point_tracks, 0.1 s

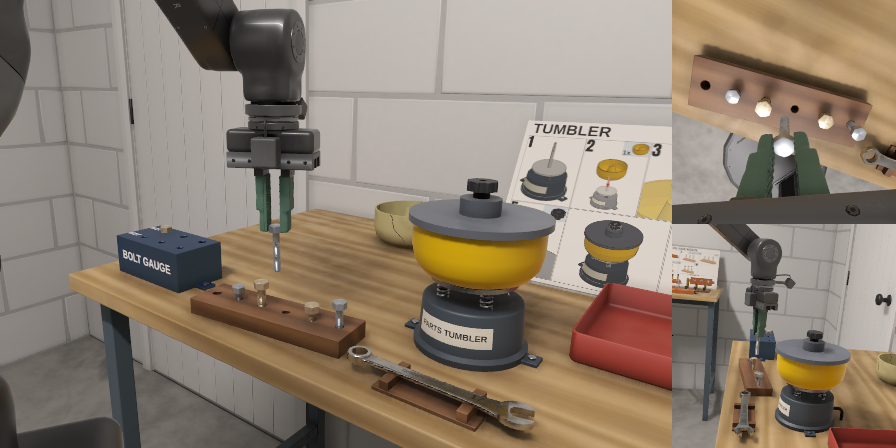R -80 -3 684, -1 97 25, 98 5 -17, 16. Base. Camera 318, 1 -97 -25
0: (272.8, 128.6, 0.653)
1: (261.5, 220.2, 0.687)
2: (287.8, 221.7, 0.681)
base: (0.000, 0.000, 0.000)

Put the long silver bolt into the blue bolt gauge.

0: (247.6, 115.0, 0.678)
1: (243.6, 204.2, 0.711)
2: (257.1, 205.2, 0.706)
